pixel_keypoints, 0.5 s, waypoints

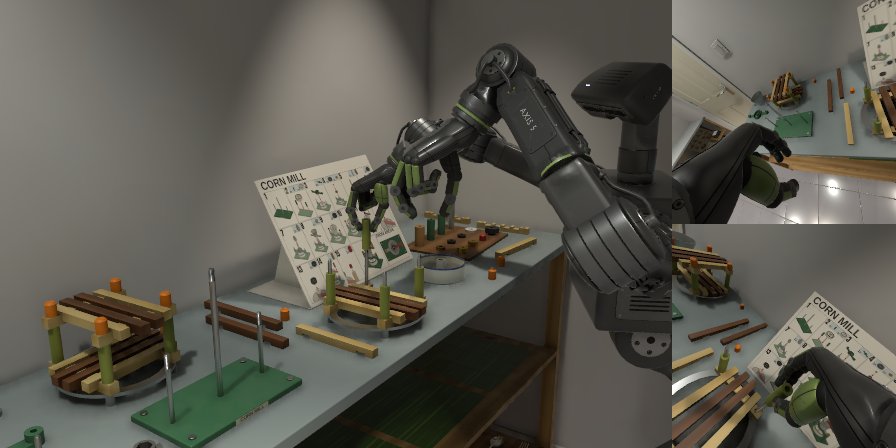R 64 3 1408, -7 99 14, -96 -11 28, 12, tips 15 33 124, 23 60 124, 6 60 125, -10 43 56, -22 42 51. L 138 -23 989, 3 97 25, 100 -1 -7, 33, tips 15 -23 125, 24 -71 125, 6 -71 125, -10 -40 66, -22 -39 59. Base. Camera 545, -2 -97 -26

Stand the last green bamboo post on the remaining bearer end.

R533429503533513505525512502t499506498i500499500m500494497r500500500l500500500 L591355500610475500572475500t500501500i500500500m500499500r500500500l500500500 B500500500
